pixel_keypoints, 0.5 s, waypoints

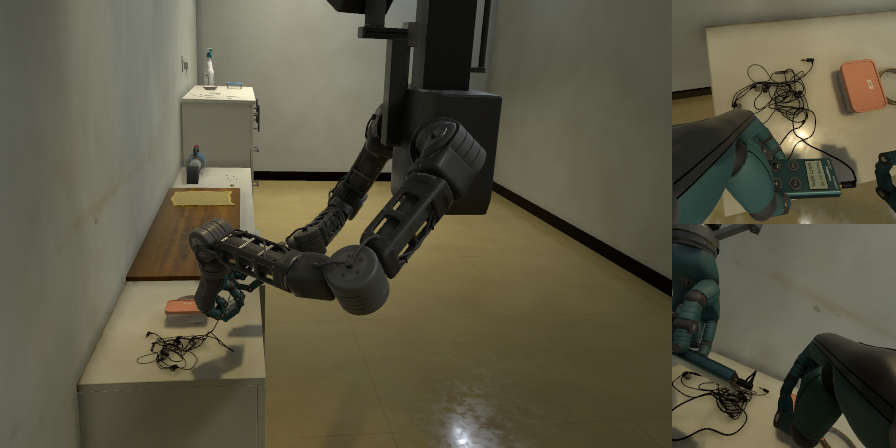R -251 164 1554, -52 85 -6, -82 -52 -23, 0, tips 17 39 106, 19 51 107, 7 44 68, -10 41 60. L -245 192 1437, 49 49 72, 72 -70 -1, 22, tips 3 -24 122, 15 -77 125, 6 -45 62, -10 -43 56. Base. Camera 715, 4 -96 -28

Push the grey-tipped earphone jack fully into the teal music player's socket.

R411544559409611564398609564t500502499i501499500m500500499r500500500 L391589566405630564394635561t509465487i504535489m500500501r500500500 B500500500
